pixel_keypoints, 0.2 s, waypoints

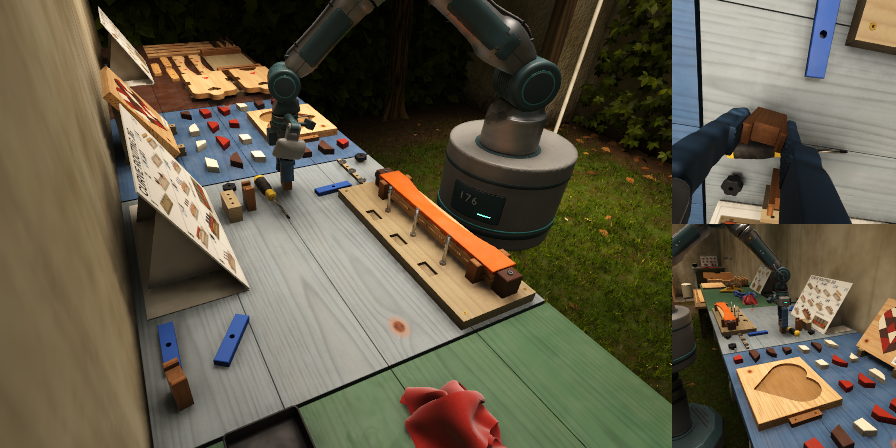R -130 -127 1111, -4 81 58, 33 56 -76, 43. Base. Camera 597, 3 -82 -58

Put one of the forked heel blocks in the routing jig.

R465360470463418469468432475 B500500500
